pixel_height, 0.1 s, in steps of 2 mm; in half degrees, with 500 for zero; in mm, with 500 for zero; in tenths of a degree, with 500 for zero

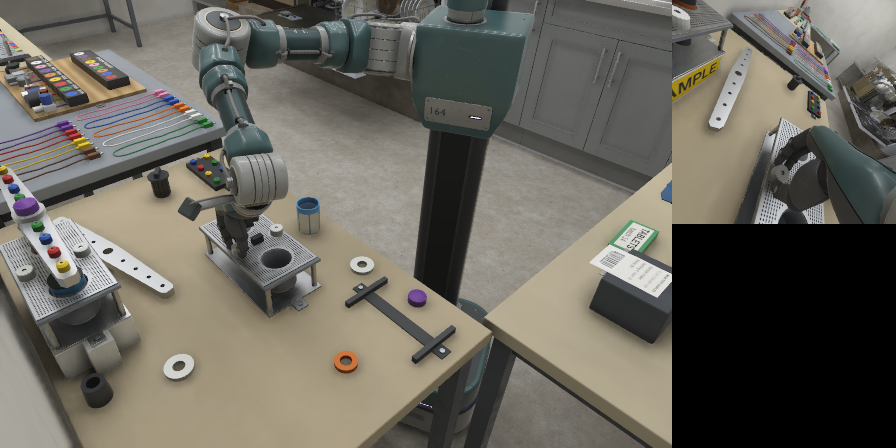R -182 570 690, 0 100 1, -53 -1 85, 18, tips 15 30 124, 24 62 125, 6 63 126, -10 43 56, -22 42 51. Base. Camera 1458, -1 60 80, 100 1 0

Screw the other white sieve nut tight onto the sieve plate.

R237245444500499500485t501507499i499496499m500495498r500500500l500500501 B500500500
